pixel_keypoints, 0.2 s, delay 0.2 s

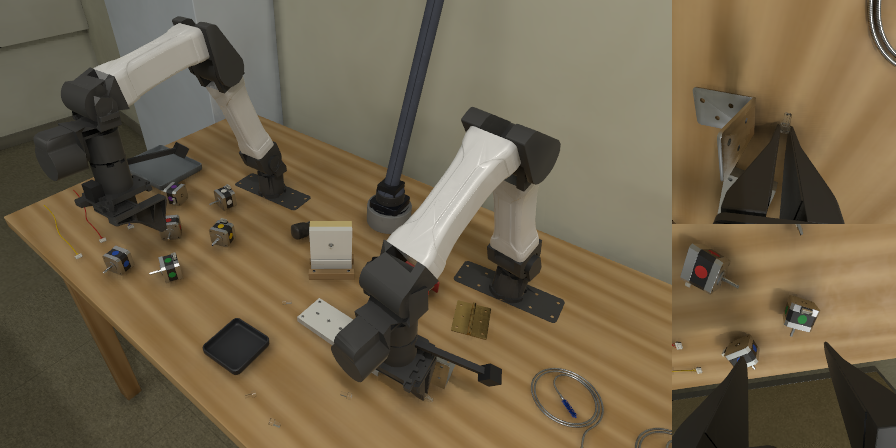R -352 -9 901, 1 84 55, 81 31 -50, 75. L 133 259 736, 10 70 71, -56 63 -54, 9. Camera 676, -1 -78 -62

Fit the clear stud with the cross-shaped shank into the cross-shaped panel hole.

R299405500 L583680500576746504582731498
